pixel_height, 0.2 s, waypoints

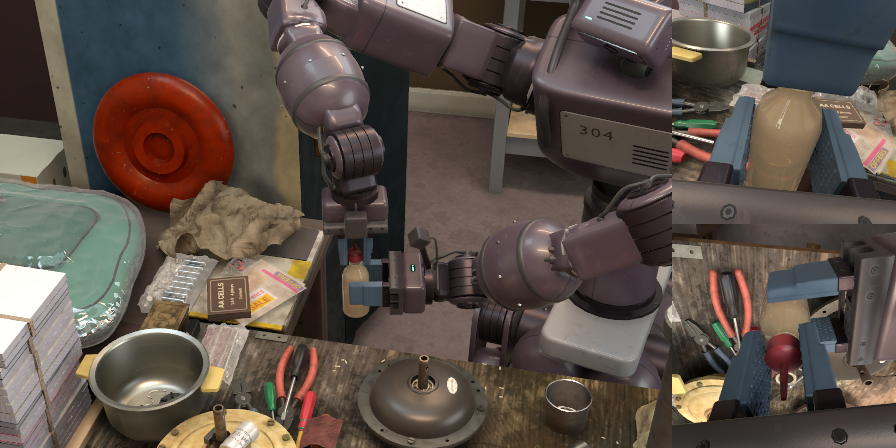R 16 869 1196, 0 100 0, 100 0 3, 24. L 19 928 1196, -100 1 2, 2 -1 100, 41. Camera 1072, -1 56 83, 100 1 0

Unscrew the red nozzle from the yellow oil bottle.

R354244216500500500497 L356282144500500500498
